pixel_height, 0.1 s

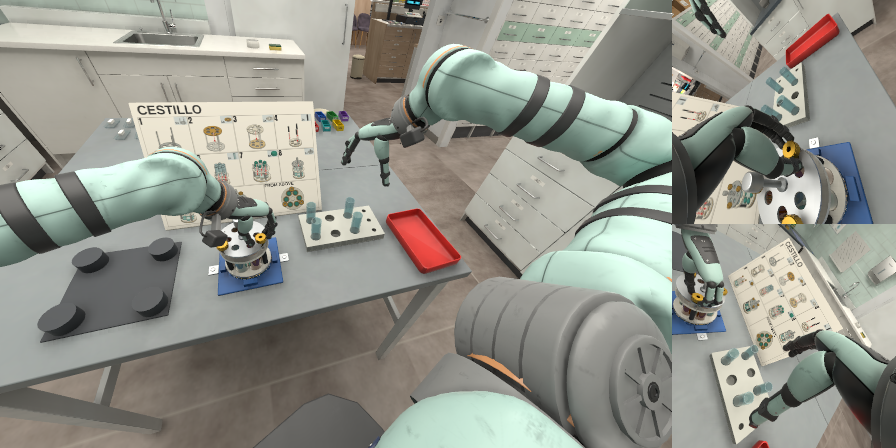R 82 254 402, 0 100 0, -74 0 68, 81, tips 13 -10 103, 20 89 104, 6 90 105. L -123 379 318, -1 100 -1, -67 -2 -74, 22, tips 11 -22 105, 20 -56 105, 5 -56 105. Base. Camera 495, 7 71 70, 100 -9 0

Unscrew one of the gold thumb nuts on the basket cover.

R364169241t500500500m499500500 L259236116500550498499t500500500i499501500m500500500 B500500500
